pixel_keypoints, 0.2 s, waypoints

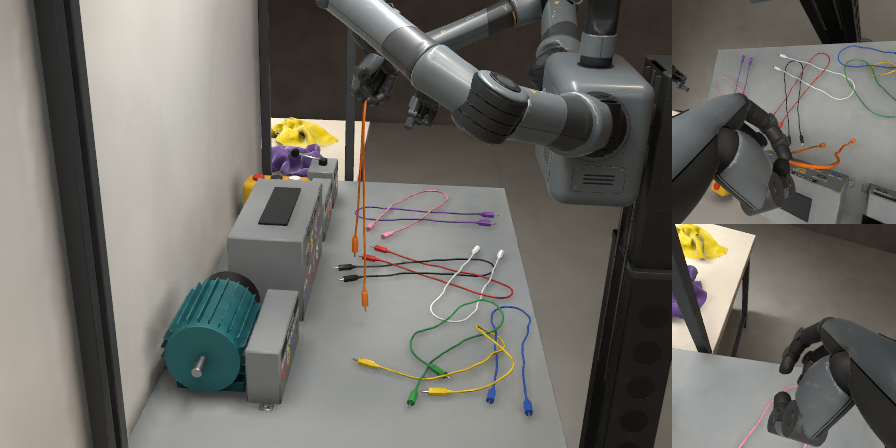R 196 -251 2187, -37 85 36, 38 -21 90, 10, tips 17 28 108, 26 65 109, 6 44 75, -13 40 67. L 49 -219 1506, -41 90 17, -63 -14 -76, 0, tips 17 -39 107, 24 -48 109, 6 -45 63, -14 -43 56. Base. Camera 847, 1 -92 -40

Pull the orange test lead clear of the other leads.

R591296500571358500574357500t500500500i500500500m500500499r500500500 L553229501522318499530323502t501491496i499510493m500500500r500500499 B500500500
